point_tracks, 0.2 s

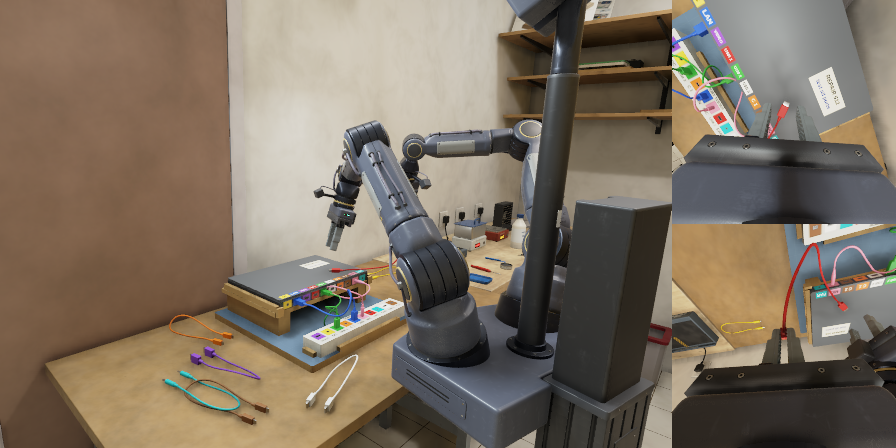R 179 -29 1342, -22 88 43, -77 12 -62, 9. L -13 64 1308, -27 95 13, -28 -20 94, 36. Base. Camera 543, 2 -98 -21
0: (402.9, 178.6, 1.290)
1: (395.1, 213.2, 1.351)
2: (388.9, 214.2, 1.333)
10: (341.6, 206.3, 1.293)
11: (328.4, 241.6, 1.334)
12: (333.3, 246.1, 1.282)
base: (0.000, 0.000, 0.000)

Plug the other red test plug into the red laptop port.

0: (403.0, 178.6, 1.290)
1: (394.2, 213.4, 1.348)
2: (389.8, 214.0, 1.336)
10: (344.7, 212.9, 1.294)
11: (332.5, 247.7, 1.339)
12: (334.7, 252.3, 1.288)
